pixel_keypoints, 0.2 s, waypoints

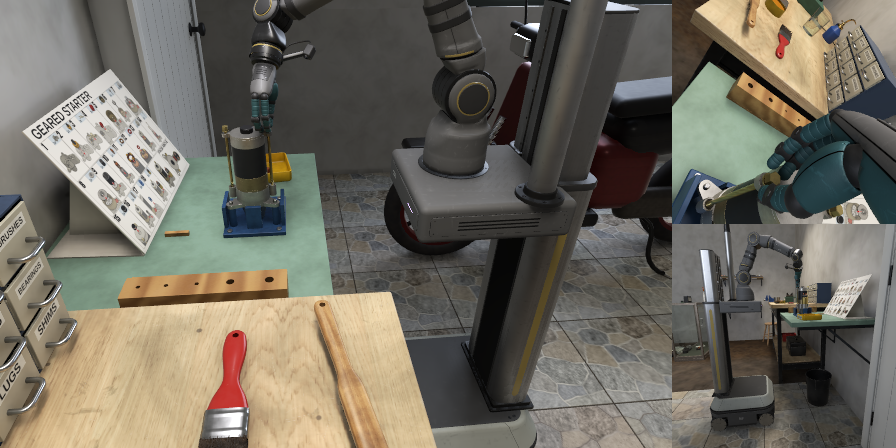R -138 -197 947, -1 84 54, -24 52 -82, 14, tips 12 26 105, 20 53 105, 5 53 105. Base. Camera 1379, 0 -85 -53

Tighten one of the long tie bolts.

R427260502429347500433356501t500500500i500500500m500501501 B500500500
